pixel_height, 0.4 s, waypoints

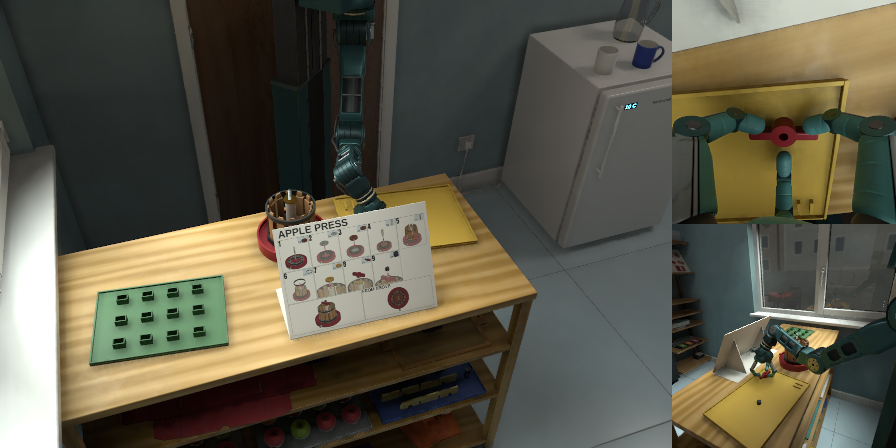R 90 1325 1451, 0 100 0, -91 0 41, 46, tips 0 -32 137, 27 16 136, -27 16 137. Base. Camera 1344, 0 65 76, 100 1 0

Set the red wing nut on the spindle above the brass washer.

R368241014500500500497t500503500i498499500m502498500 B500500500
